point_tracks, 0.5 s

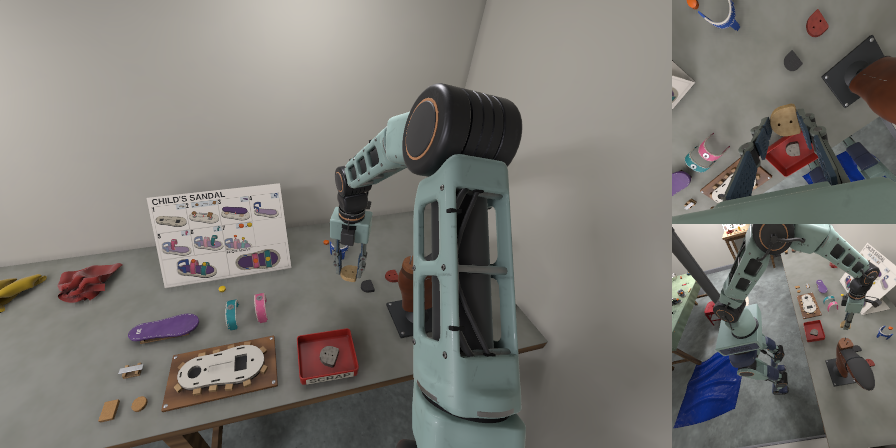R 37 122 830, 0 79 62, 97 15 -18, 45. Base. Camera 782, 0 -79 -61
0: (349.8, 234.0, 0.756)
1: (336.9, 265.0, 0.836)
2: (359.9, 269.1, 0.824)
base: (0.000, 0.000, 0.000)

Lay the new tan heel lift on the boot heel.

0: (376.0, 200.8, 0.677)
1: (360.7, 240.9, 0.750)
2: (382.9, 241.0, 0.750)
